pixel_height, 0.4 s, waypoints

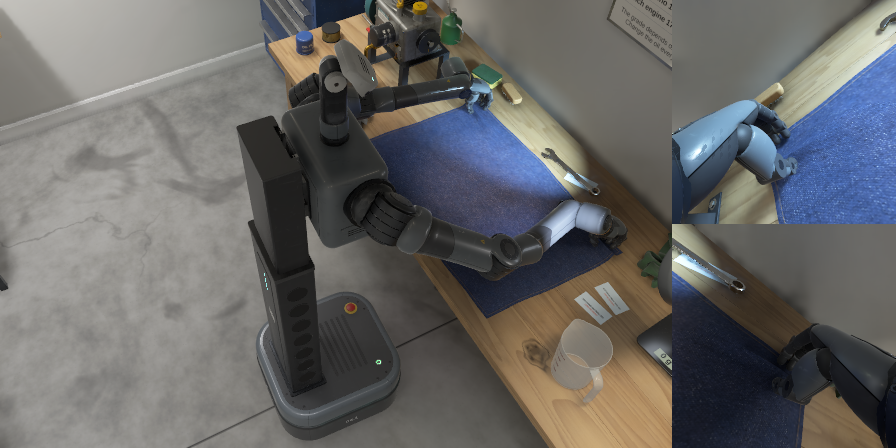R 742 1561 1118, 2 100 2, 90 -2 45, 22, tips 17 31 122, 26 69 124, 6 70 124, -14 67 121. L 459 1561 1681, 2 100 2, -89 3 -45, 33, tips 17 -25 122, 26 -73 124, 6 -74 124, -15 -75 121. Base. Camera 1577, -1 80 61, 100 2 0

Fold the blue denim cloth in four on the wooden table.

R599241011499500501503t500496501m500499500r500497500 L476108010500500501515t500509502i500497500m500499500r500501500 B500500500
